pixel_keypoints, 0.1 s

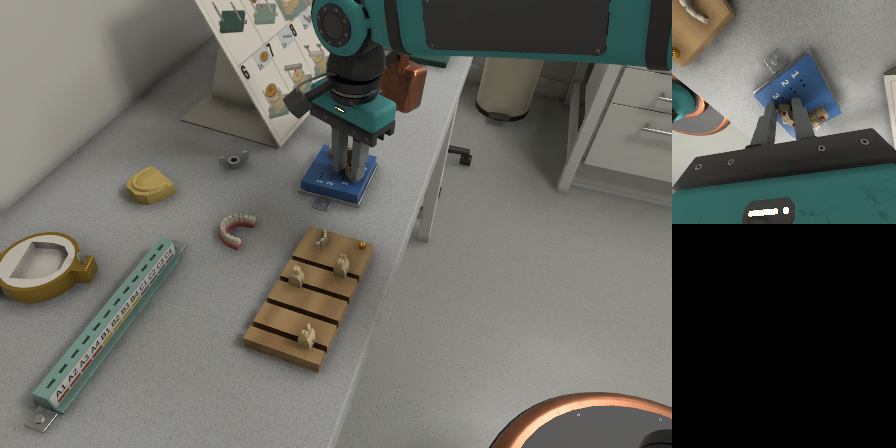R 19 -82 775, -3 72 70, -74 -48 47, 23. Camera 522, 3 -71 -70

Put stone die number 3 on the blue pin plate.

R515282458523407463500388463
